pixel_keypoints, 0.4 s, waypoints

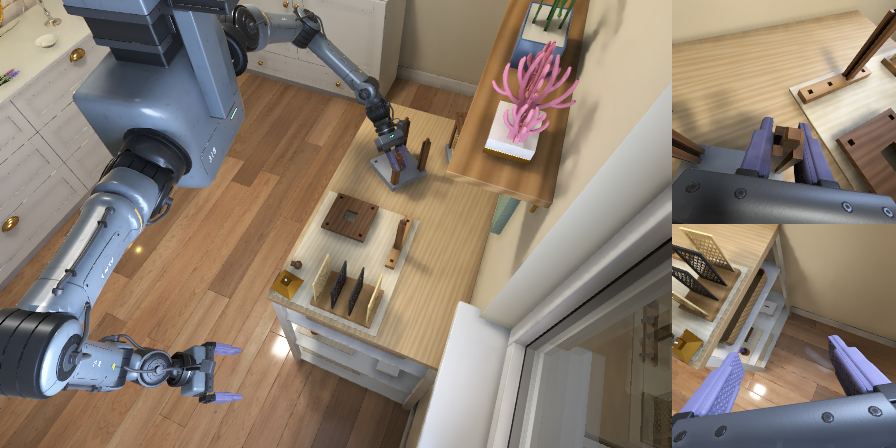R -238 350 947, 64 32 70, 15 84 -53, 94. L 228 -207 1438, 40 90 18, -86 44 -27, 26. Base. Camera 2045, -2 -54 -84

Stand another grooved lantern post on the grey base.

L550365499556418498570406502 B500500500
